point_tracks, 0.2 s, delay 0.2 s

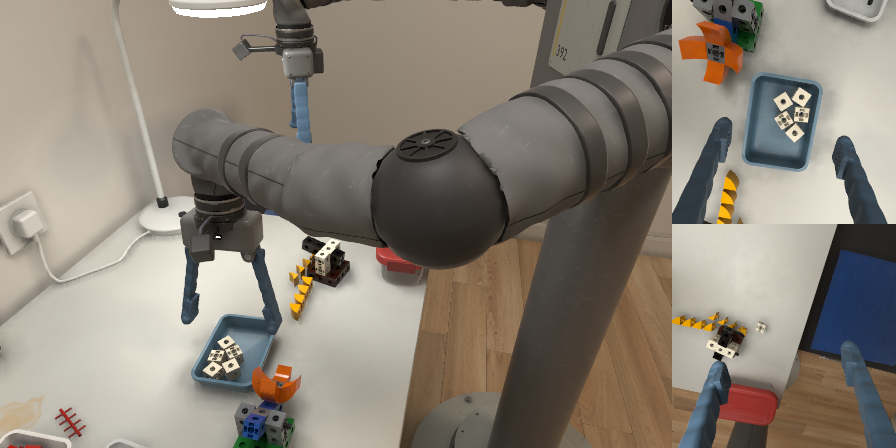R -65 -167 868, 2 84 54, -16 -53 83, 124. L -152 135 670, -1 92 39, -98 -8 16, 114. Camera 553, -2 -84 -54
0: (296.3, 68.8, 0.803)
1: (304.4, 149.3, 0.808)
2: (297.1, 120.6, 0.928)
10: (223.0, 241.5, 0.623)
11: (187.4, 311.2, 0.681)
12: (274.8, 321.4, 0.659)

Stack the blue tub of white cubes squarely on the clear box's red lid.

0: (296.3, 68.8, 0.803)
1: (304.5, 149.3, 0.808)
2: (297.2, 120.6, 0.928)
10: (227.4, 269.0, 0.633)
11: (192.0, 335.4, 0.691)
12: (278.2, 346.2, 0.669)
